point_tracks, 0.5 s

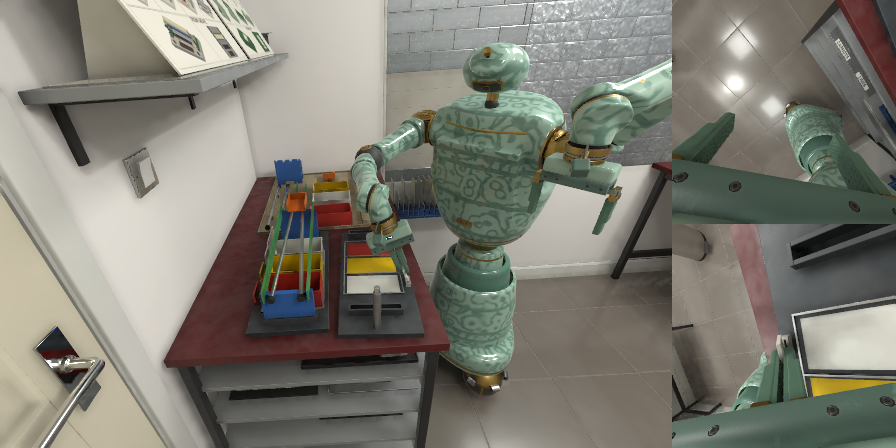R 177 117 832, 42 86 29, -91 37 21, 3. L 469 -15 652, 5 87 50, -62 -36 69, 110. Base. Camera 592, -6 -86 -50
0: (385.3, 228.5, 0.798)
1: (406.3, 266.2, 0.830)
2: (398.1, 269.1, 0.834)
10: (581.7, 159.7, 0.592)
11: (529.3, 205.8, 0.697)
12: (600.4, 227.5, 0.607)
base: (0.000, 0.000, 0.000)

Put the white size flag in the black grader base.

0: (397.2, 226.4, 0.793)
1: (407.6, 267.2, 0.833)
2: (400.0, 268.4, 0.836)
10: (581.8, 159.7, 0.592)
11: (529.3, 205.8, 0.697)
12: (600.5, 227.5, 0.607)
base: (0.000, 0.000, 0.001)
